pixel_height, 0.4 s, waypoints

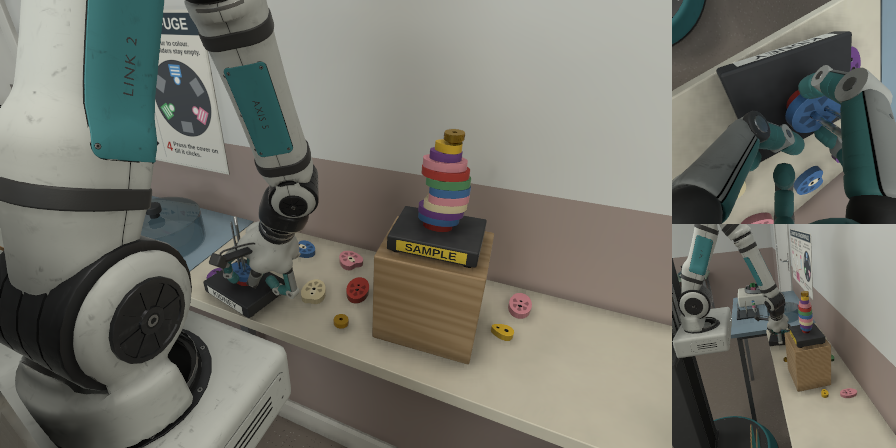R -165 479 604, -39 88 27, 26 -18 95, 39, tips 0 15 127, 35 -14 146, 22 33 147, -16 22 108, -26 -9 109. Camera 523, -2 51 86, 100 3 0

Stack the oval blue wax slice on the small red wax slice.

R255279044499500499502t500500500i508498502m505506501r500500500l500500500
